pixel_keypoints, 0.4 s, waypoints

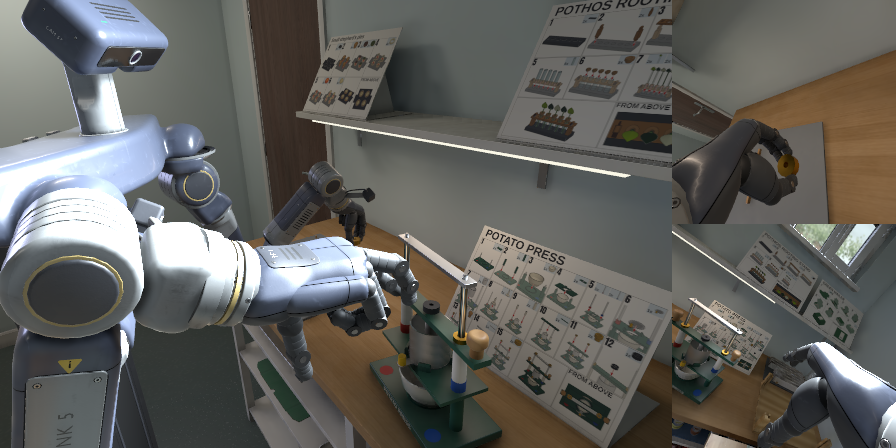R 16 98 393, 40 72 57, 79 -58 19, 96, tips 15 -12 123, 24 105 124, 7 106 126, -10 40 66, -21 39 60. L 52 43 1177, 5 92 38, -47 36 -81, 24, tips 15 -28 124, 24 -67 125, 6 -66 125, -10 -43 56, -22 -42 51. Base. Camera 675, -6 -93 -37

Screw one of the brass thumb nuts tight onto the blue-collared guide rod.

R458521498469712500561600498t500500500i500500500m500500500r500500499l500500500 L553449371550521381556514372t501491498i499506498m500503498r500500500l501500501 B500500500
